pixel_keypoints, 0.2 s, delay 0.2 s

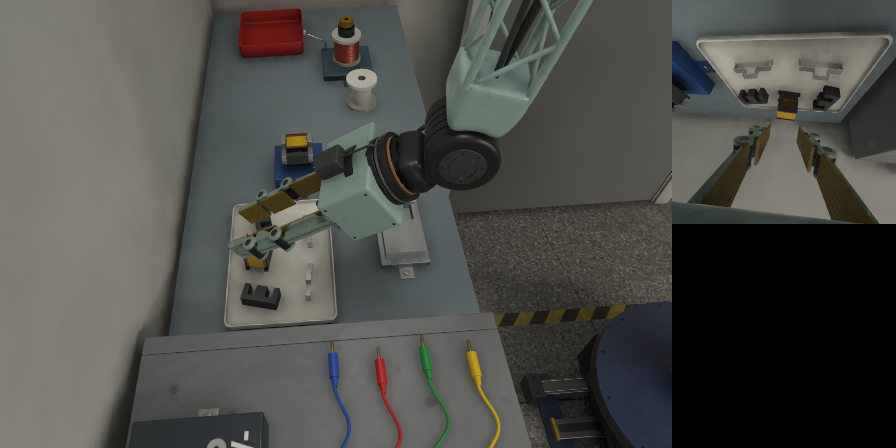R -126 6 764, -80 30 52, -10 79 -61, 54. Base. Camera 696, -2 -62 -79

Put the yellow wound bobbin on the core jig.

R482491537426498533417556535 B500500500
